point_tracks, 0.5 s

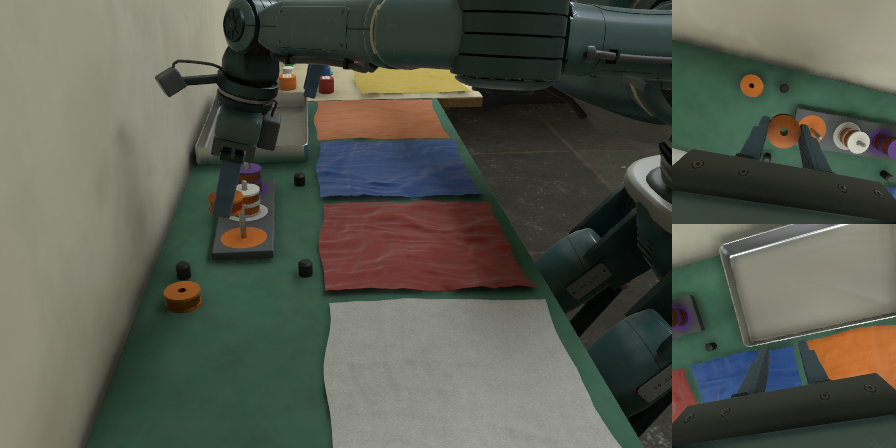R -45 -243 1239, -24 87 42, -5 -44 89, 40. L -134 -31 840, -24 87 42, -4 -45 89, 40. Base. Camera 449, -1 -89 -45
0: (325.5, 18.5, 1.188)
1: (309.8, 90.6, 1.212)
2: (309.3, 81.5, 1.266)
10: (242.7, 102.9, 0.789)
11: (226.6, 187.2, 0.867)
12: (221.5, 207.7, 0.813)
base: (0.000, 0.000, 0.000)

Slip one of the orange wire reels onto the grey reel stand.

0: (325.3, 18.8, 1.189)
1: (309.7, 90.8, 1.212)
2: (309.2, 81.7, 1.266)
10: (254.6, 90.7, 0.846)
11: (238.1, 172.1, 0.920)
12: (234.7, 187.4, 0.875)
